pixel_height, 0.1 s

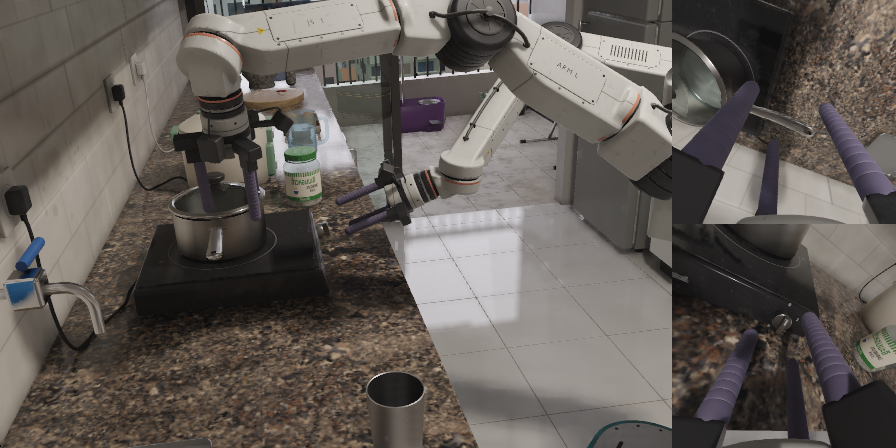R -13 534 1274, -93 36 5, -34 -91 24, 60. L -180 373 985, 0 98 18, 60 15 -79, 80. Camera 595, -3 39 92, 100 7 0

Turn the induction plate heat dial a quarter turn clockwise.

R346219058 L238201222
